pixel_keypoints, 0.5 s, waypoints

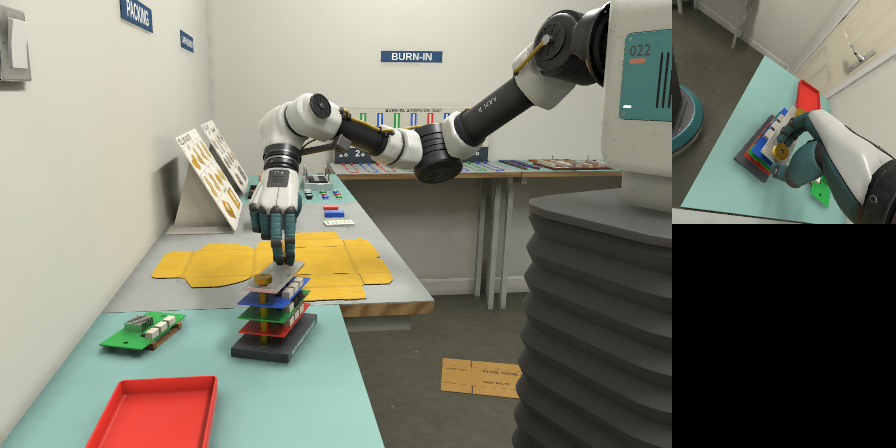R -81 47 958, 1 97 23, -7 23 -97, 33, tips 15 23 124, 24 71 126, 7 71 125, -10 42 57, -22 42 52. Base. Camera 1190, 0 -97 -22

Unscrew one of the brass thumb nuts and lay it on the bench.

R450434500467538489436545509t500499500i500501500m500501500r500500507l501497506 B500500500
